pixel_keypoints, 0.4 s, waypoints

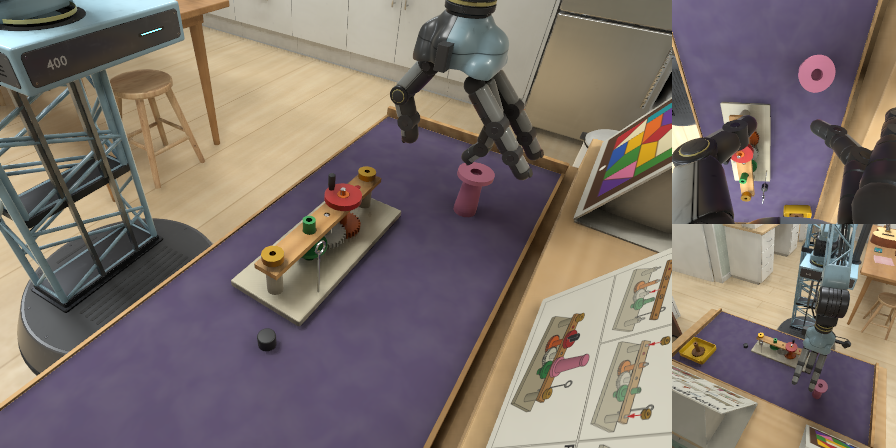R 154 -124 637, -4 76 65, 83 39 -41, 71, tips 0 -48 176, 30 124 157, 0 46 178, -30 125 157. Camera 1277, 4 -76 -65

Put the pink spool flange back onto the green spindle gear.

R669265554617366548677395548t500501500i500500500m500500500r500499500
